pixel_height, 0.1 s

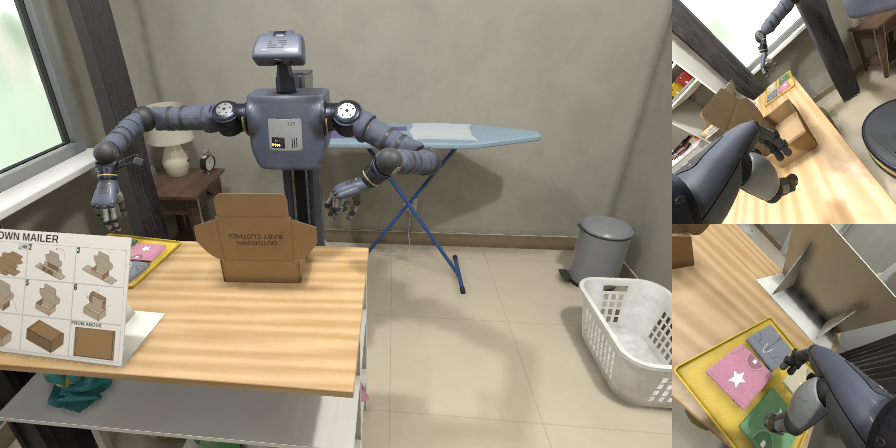R -728 621 1235, 1 99 14, 6 13 -99, 66, tips 15 6 124, 23 87 125, 6 87 125, -10 40 66, -22 39 59. L -1 573 1139, -17 98 1, 98 17 -7, 26, tips 15 -26 124, 23 -67 125, 6 -67 125, -10 -40 66, -21 -39 60. Base. Camera 745, -2 47 88, 100 3 0

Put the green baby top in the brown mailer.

R111221118501518501499t500500500i500500500m500500500r500500500l501500500 L341214171500500500501t500499500i500500500m500500500r500500500l500500500 B500500500
